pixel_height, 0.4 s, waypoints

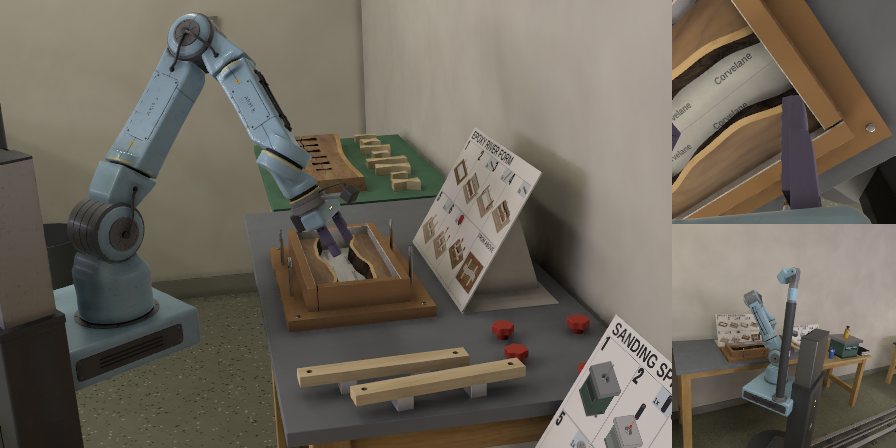R -27 558 1576, 45 89 -11, -28 2 -96, 72. Base. Camera 693, -1 31 95, 100 5 0

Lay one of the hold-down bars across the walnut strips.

R335265133496445486500 B500500500
